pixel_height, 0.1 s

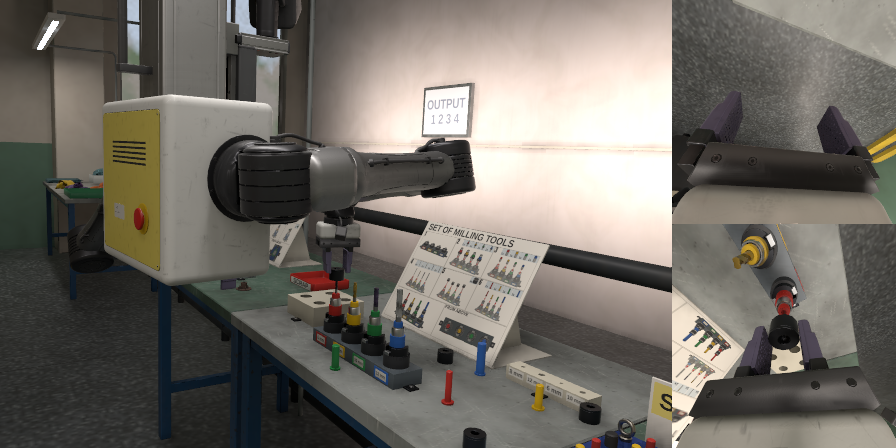R 13 272 1309, 0 100 0, -97 0 -24, 35. L -285 340 1414, 0 100 0, 62 0 -79, 94. Base. Camera 458, 0 13 99, 100 -4 0

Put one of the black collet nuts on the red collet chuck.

R336273168500500500487 L218279118 B500500500
